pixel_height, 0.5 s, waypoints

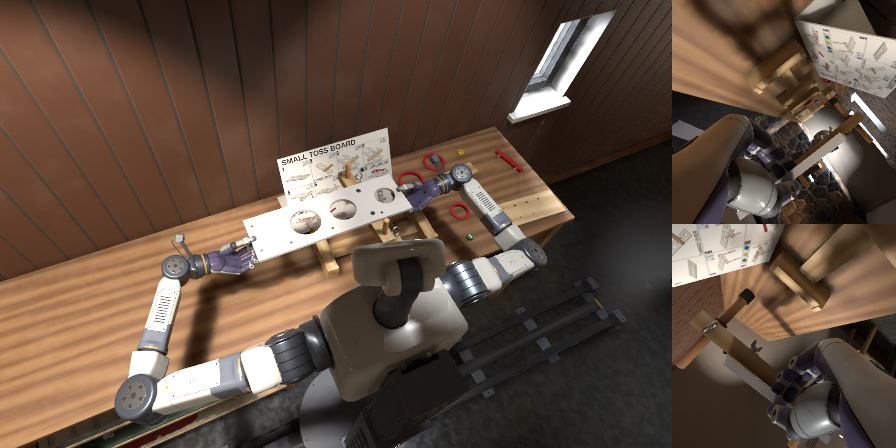R 254 1052 810, -79 -51 -35, -46 86 -20, 8, tips 16 34 124, 22 58 125, 4 58 125, -12 53 121, -28 54 109. L -167 1052 620, 82 -45 37, -41 -90 -18, 7, tips 15 -35 124, 21 -57 126, 4 -57 125, -12 -53 121, -28 -53 110. Base. Camera 1362, 5 84 55, 100 -6 0

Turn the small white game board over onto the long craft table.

R396191311500500501492t501524491i499490496m500491496r500497499l500500500 L254240311501500499493t500476491i499514494m500503499r500503499l500499500 B500511500
